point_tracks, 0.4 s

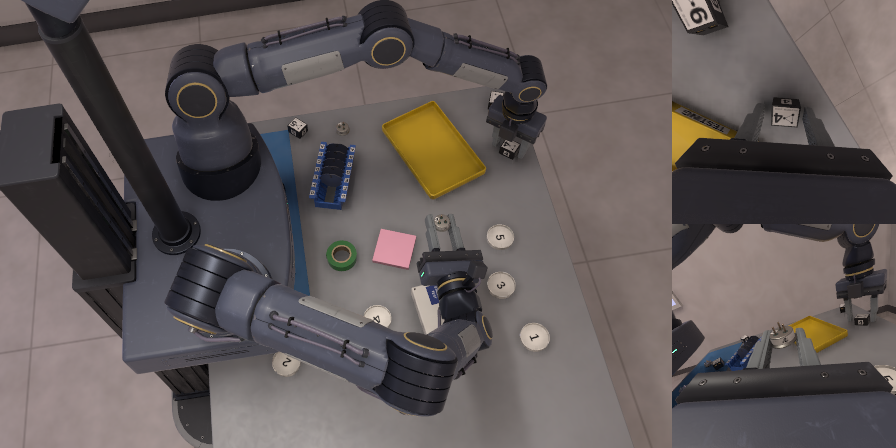R 195 -4 1335, -14 -86 48, 97 -3 23, 31. L 380 -171 1557, 7 48 88, 82 47 -32, 51. Base. Camera 1326, -7 -48 -87
0: (453.0, 278.7, 1.277)
1: (426.4, 221.3, 1.329)
2: (451.8, 220.6, 1.341)
10: (517.0, 111.1, 1.452)
11: (523.4, 152.0, 1.546)
12: (493.9, 138.0, 1.569)
base: (0.000, 0.000, 0.000)

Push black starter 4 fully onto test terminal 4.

0: (453.0, 278.7, 1.277)
1: (429.5, 221.3, 1.331)
2: (448.7, 220.7, 1.339)
10: (516.7, 112.6, 1.456)
11: (516.4, 150.0, 1.555)
12: (500.6, 142.5, 1.567)
